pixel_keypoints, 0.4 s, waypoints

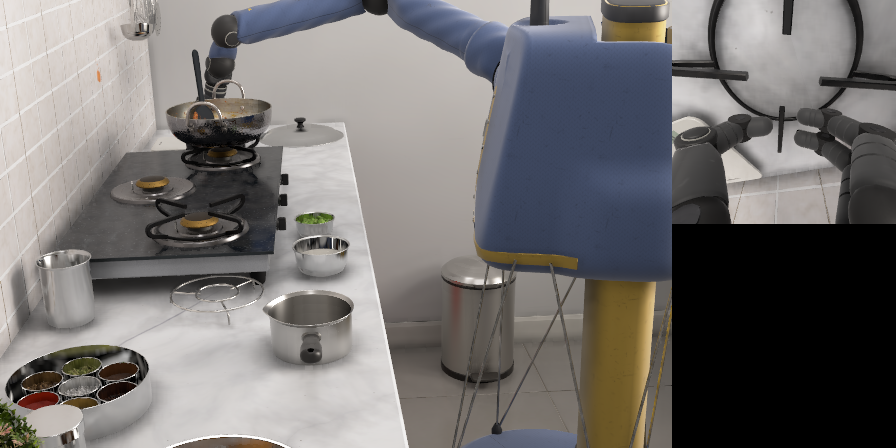R -372 -200 2569, -23 88 42, -39 31 -86, 26, tips 0 -25 159, 15 24 160, -15 24 160. Base. Camera 658, -4 -95 -32

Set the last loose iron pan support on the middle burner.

R374339501372394503362401500t500500500i500500500m500500500 B500500500
